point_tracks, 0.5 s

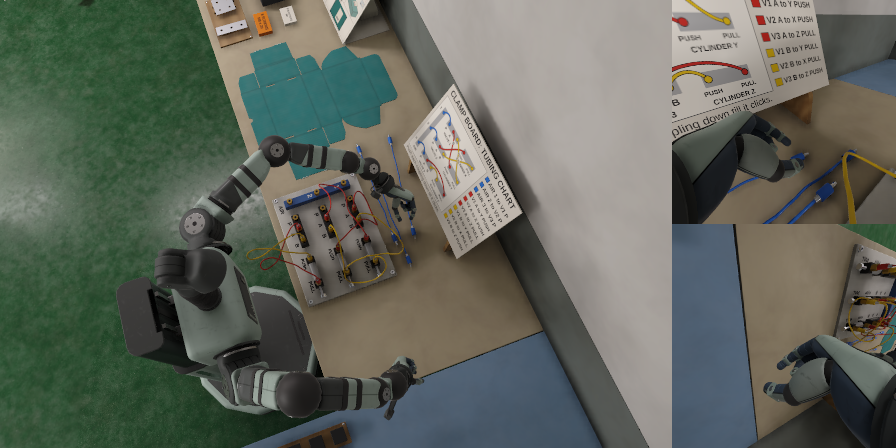R 222 417 1402, 75 35 56, -40 -42 81, 13, tips 13 22 105, 13 58 106, 5 36 62, -8 34 56. L 220 -21 1622, 13 89 43, -99 15 -2, 13, tips 12 -22 104, 13 -57 106, 6 -37 62, -8 -34 55. Base. Camera 2408, -4 -34 -94
0: (385.4, 366.4, 1.335)
1: (419.0, 379.0, 1.388)
2: (412.7, 371.1, 1.415)
3: (0.013, 0.022, 0.105)
4: (0.013, 0.058, 0.106)
5: (0.005, 0.036, 0.062)
6: (-0.008, 0.034, 0.056)
10: (401.6, 181.5, 1.570)
11: (399.4, 217.3, 1.622)
12: (409.5, 215.7, 1.622)
13: (0.012, -0.022, 0.104)
14: (0.013, -0.057, 0.106)
15: (0.006, -0.037, 0.062)
16: (-0.008, -0.034, 0.055)
base: (0.000, 0.000, 0.000)

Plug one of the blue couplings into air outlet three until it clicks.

0: (385.3, 366.4, 1.335)
1: (419.0, 379.1, 1.388)
2: (412.6, 371.1, 1.415)
3: (0.013, 0.022, 0.104)
4: (0.012, 0.058, 0.106)
10: (406.7, 185.2, 1.602)
11: (405.0, 220.5, 1.652)
12: (414.9, 218.8, 1.653)
14: (0.013, -0.058, 0.105)
15: (0.005, -0.037, 0.062)
